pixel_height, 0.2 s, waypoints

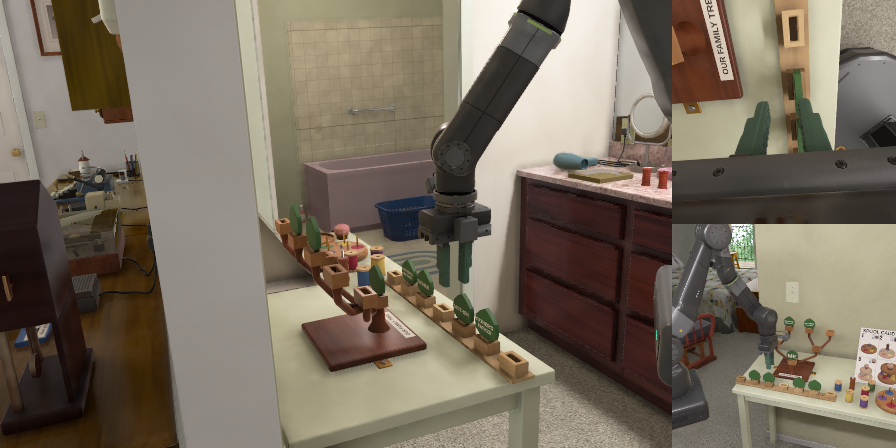R 179 335 861, -2 100 3, 95 0 33, 27. Base. Camera 448, -2 26 97, 100 7 0

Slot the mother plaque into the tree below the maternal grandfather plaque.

R458280105497500498500 B500500500
